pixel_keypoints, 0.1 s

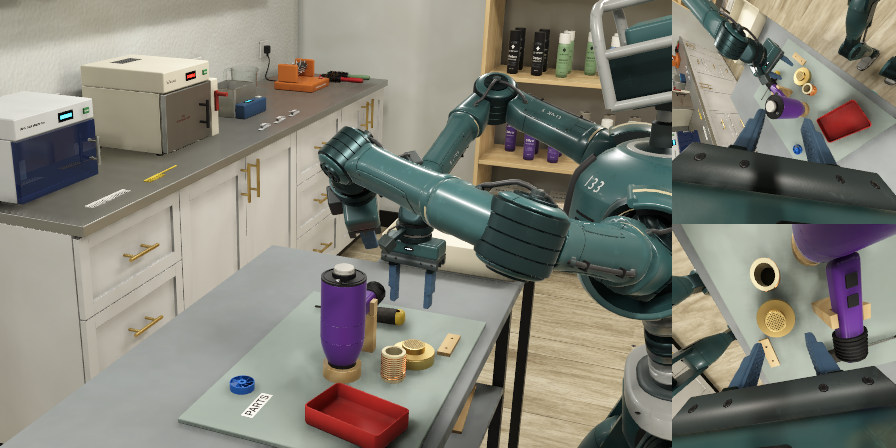R 142 139 1620, -2 94 34, -88 -18 43, 57. L 50 1 1320, 17 44 88, 10 88 -46, 51. Base. Camera 1622, 2 -94 -33

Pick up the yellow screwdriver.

R566491516576587512549570520 L520444500 B500500500
